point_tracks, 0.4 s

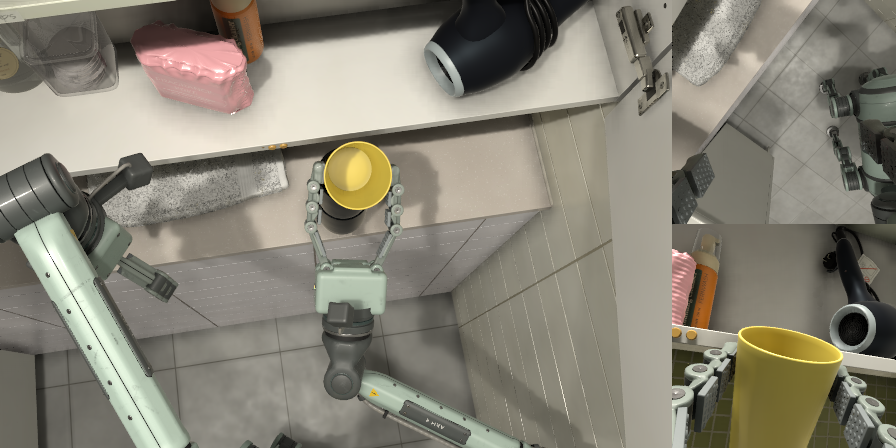R 23 -55 791, 5 -98 -20, 100 3 8, 73. L -241 43 752, -1 26 97, 87 48 -12, 116. Camera 1048, 1 -26 -97
0: (349.5, 274.6, 0.815)
1: (314.9, 174.4, 0.787)
2: (394.3, 177.4, 0.794)
10: (80.6, 236.3, 0.637)
11: (169.7, 292.1, 0.745)
12: (68.1, 232.6, 0.760)

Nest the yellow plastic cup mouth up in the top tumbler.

0: (347.7, 273.5, 0.816)
1: (313.6, 174.0, 0.787)
2: (389.8, 175.9, 0.794)
10: (80.0, 236.7, 0.636)
11: (169.3, 292.4, 0.744)
12: (67.6, 232.8, 0.760)
